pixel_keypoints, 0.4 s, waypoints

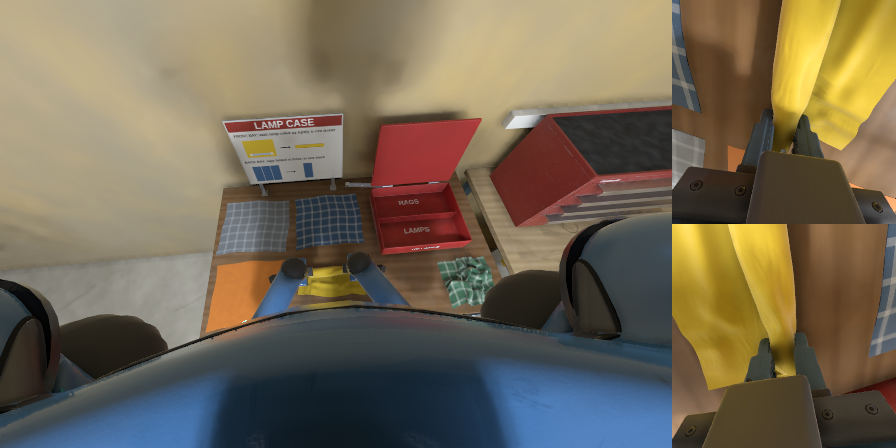R 68 183 904, -2 27 96, -10 -96 27, 24. L -130 200 896, -1 28 96, 10 96 -27, 24. Base. Head -6 63. Camera 920, 0 -46 -89

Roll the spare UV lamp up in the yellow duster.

R520578496516572508515561494 L462587495467579508466568493 B500500500
